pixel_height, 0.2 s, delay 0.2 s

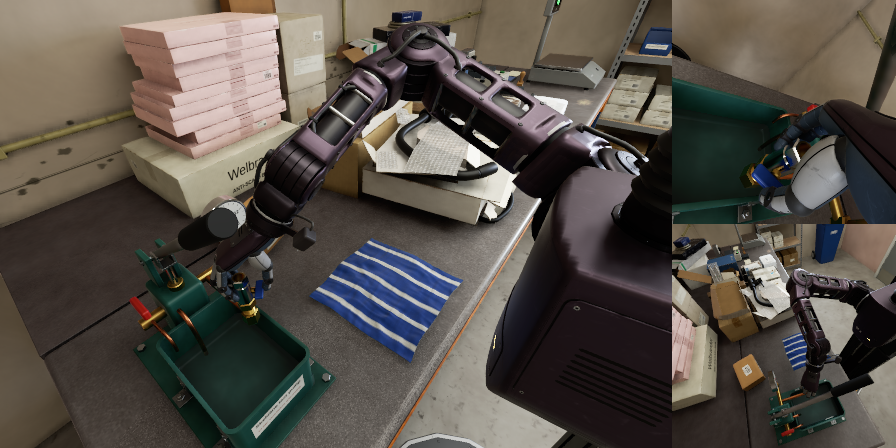R -150 381 331, 1 100 0, -97 0 -26, 36, tips 10 14 104, 19 61 105, 3 64 106, -10 56 102, -23 58 92. Camera 571, -3 62 79, 100 4 0

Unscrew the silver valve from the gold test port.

R247285191500444500485t502525494i499487496m501488497r500500500l500500500
